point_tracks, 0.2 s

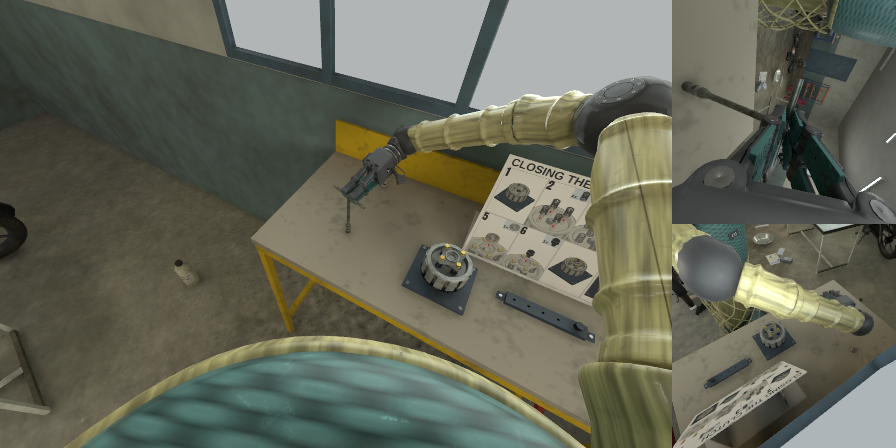R 45 -86 802, -70 69 -17, -23 -44 -87, 8. Base. Camera 729, 0 -64 -77
0: (380.0, 164.1, 0.822)
1: (352.0, 195.0, 0.814)
2: (350.1, 189.6, 0.789)
base: (0.000, 0.000, 0.000)

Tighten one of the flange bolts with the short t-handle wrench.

0: (378.7, 161.3, 0.807)
1: (352.2, 195.1, 0.815)
2: (350.0, 192.2, 0.797)
